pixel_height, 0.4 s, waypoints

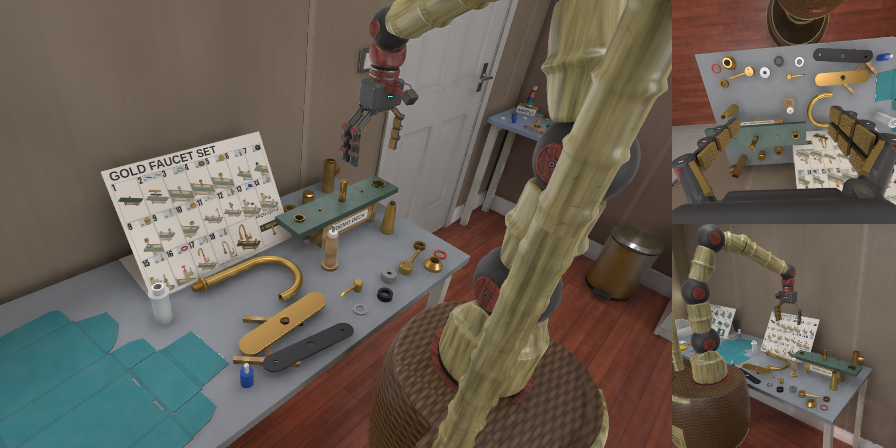R 125 430 905, 0 100 0, -74 0 -67, 132. Base. Camera 818, 5 57 82, 100 -9 0

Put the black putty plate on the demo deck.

R365192286500500500500 B500500500
